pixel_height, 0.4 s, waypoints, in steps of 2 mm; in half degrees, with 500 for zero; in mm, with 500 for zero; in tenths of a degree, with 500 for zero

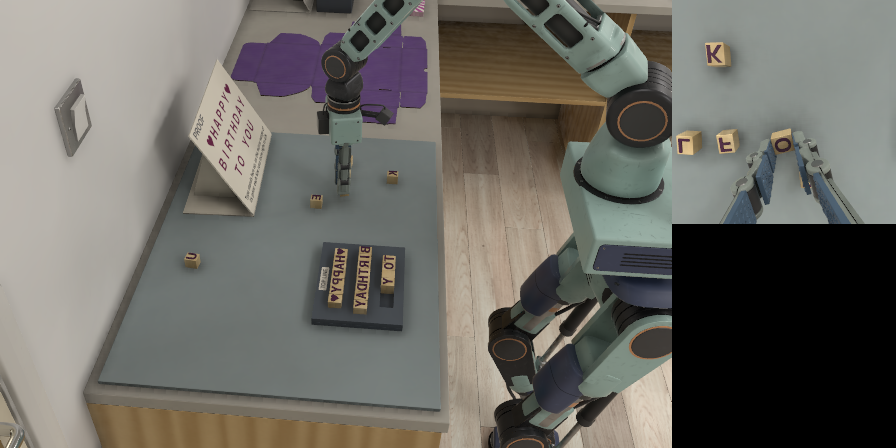R 20 935 1219, 0 100 1, 13 1 -99, 23. Base. Camera 1793, 1 65 76, 100 -1 0

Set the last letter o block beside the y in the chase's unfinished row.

R347176449500477500491 B500500500
